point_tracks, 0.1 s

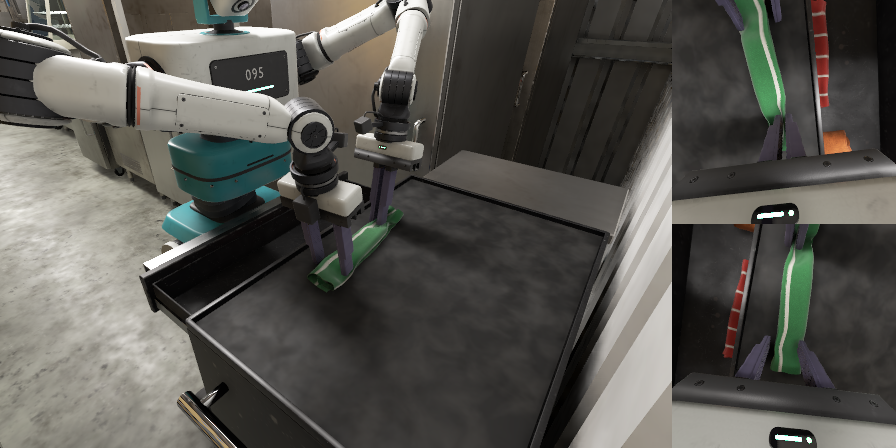R -7 65 658, 13 76 64, 82 29 -50, 51. L 90 -14 787, -9 92 38, -79 -31 54, 7. Base. Camera 1382, 0 -85 -53
0: (321.0, 206.5, 0.581)
1: (315.2, 253.1, 0.676)
2: (347.8, 266.6, 0.641)
10: (385.5, 160.9, 0.741)
11: (371.9, 214.6, 0.794)
12: (382.6, 218.4, 0.780)
base: (0.000, 0.000, 0.000)

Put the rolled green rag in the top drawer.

0: (321.4, 209.4, 0.584)
1: (315.7, 255.5, 0.678)
2: (348.2, 269.1, 0.643)
10: (386.0, 162.3, 0.743)
11: (372.6, 215.8, 0.796)
12: (382.7, 219.4, 0.782)
